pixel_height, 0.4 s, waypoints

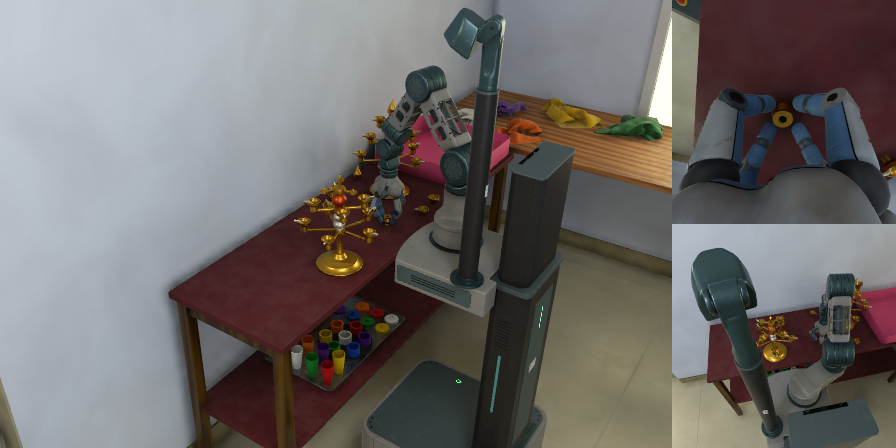R 175 1241 2150, 0 100 0, -55 0 83, 39, tips 0 -28 158, 29 0 157, 0 29 158, -28 0 158. Base. Camera 1273, 0 51 86, 100 0 0

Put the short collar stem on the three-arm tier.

R386217023501500500487t500506500i493500500m500493500r507500500 B500500500
